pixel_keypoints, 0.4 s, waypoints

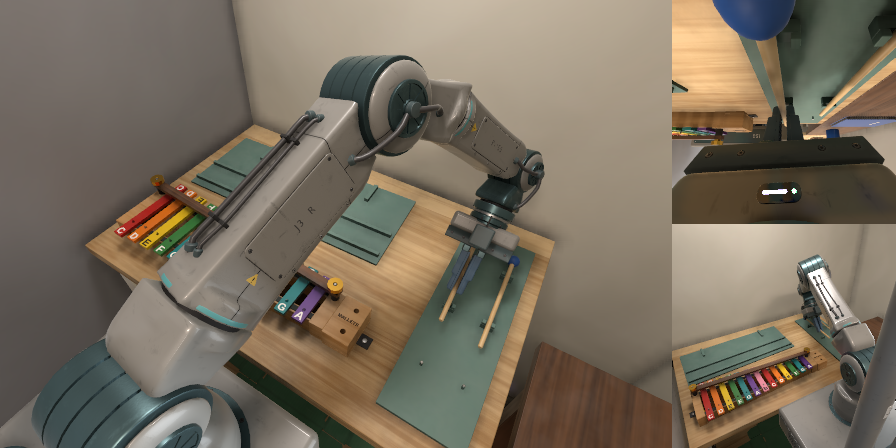R 214 108 676, -40 91 14, 86 42 -29, 7. Camera 1436, 1 -68 -73

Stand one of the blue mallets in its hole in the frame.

R646480403599565436609573451
